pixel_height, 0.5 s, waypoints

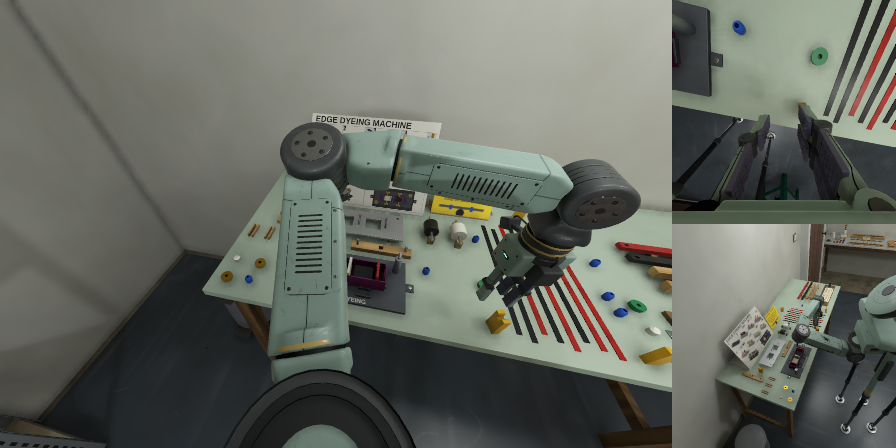R 321 428 244, -1 100 0, 100 1 -1, 36. Base. Camera 551, 0 70 72, 100 0 0

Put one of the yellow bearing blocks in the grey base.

R511306097500496500500 B500500500
